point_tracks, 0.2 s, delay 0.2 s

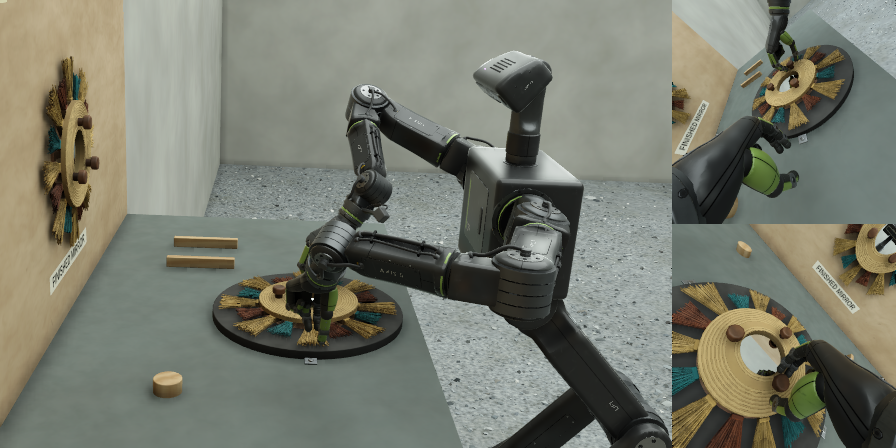R -25 118 1817, -6 95 32, -95 5 -32, 34, tips 15 22 124, 24 71 125, 6 72 125, -10 40 63, -22 40 57. L -33 186 1481, -6 95 31, 31 32 -89, 35, tips 16 -22 124, 23 -72 126, 7 -72 125, -10 -41 66, -21 -39 60. Base. Camera 1580, 6 -95 -31
0: (326.1, 225.3, 1.778)
1: (335.1, 276.9, 1.825)
2: (311.3, 278.7, 1.808)
3: (0.015, 0.022, 0.124)
4: (0.024, 0.071, 0.125)
5: (0.006, 0.072, 0.125)
6: (-0.010, 0.040, 0.063)
7: (-0.022, 0.040, 0.057)
10: (320.3, 265.4, 1.443)
11: (320.9, 335.7, 1.457)
12: (311.8, 322.4, 1.506)
13: (0.016, -0.022, 0.124)
14: (0.023, -0.072, 0.126)
15: (0.007, -0.072, 0.125)
16: (-0.010, -0.041, 0.066)
17: (-0.021, -0.039, 0.060)
base: (0.000, 0.000, 0.000)

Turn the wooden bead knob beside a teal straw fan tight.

0: (325.9, 225.1, 1.780)
1: (329.8, 274.0, 1.840)
2: (315.6, 281.2, 1.797)
4: (0.024, 0.072, 0.125)
6: (-0.010, 0.040, 0.065)
7: (-0.022, 0.040, 0.059)
10: (320.4, 265.4, 1.443)
11: (321.1, 335.7, 1.457)
12: (311.9, 322.3, 1.505)
13: (0.015, -0.022, 0.124)
14: (0.024, -0.072, 0.126)
